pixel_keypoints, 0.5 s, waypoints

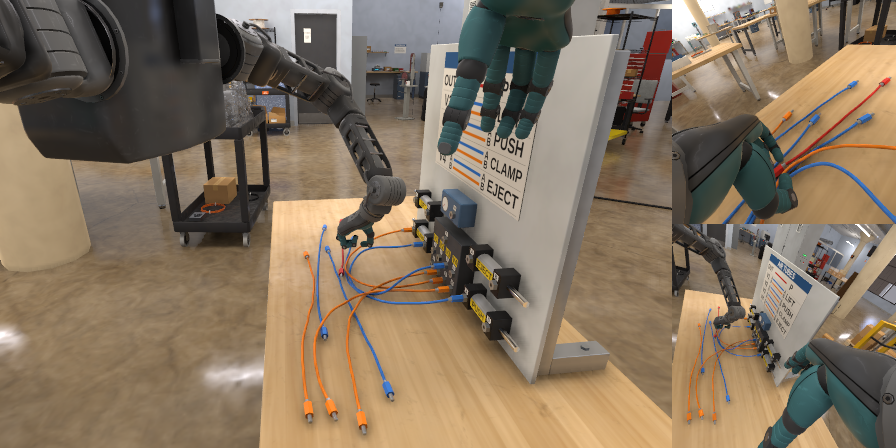R 123 -83 362, -15 87 48, 60 -31 74, 96, tips 15 -12 123, 21 106 124, 4 106 125, -13 107 122. L 59 66 1136, 18 80 57, 95 1 -31, 9, tips 17 -30 106, 18 -64 108, 7 -44 74, -10 -40 66. Base. Camera 575, 0 -92 -38

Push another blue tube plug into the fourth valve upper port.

R686133501t500500500 L496478586499524592487526579t500500500i500500499m500500499r500500500 B500500500
